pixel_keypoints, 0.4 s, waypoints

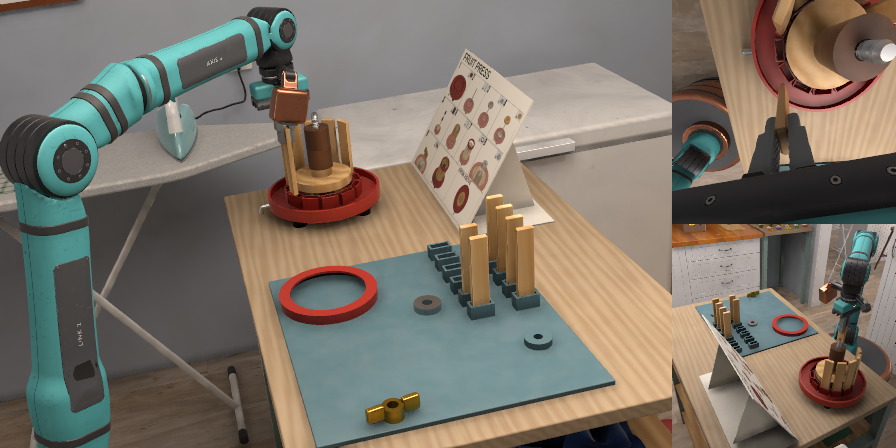R -103 -181 1830, 11 90 43, 93 -25 28, 10. Base. Camera 820, -11 -90 -43

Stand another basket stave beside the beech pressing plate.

R436278533440360534448358531
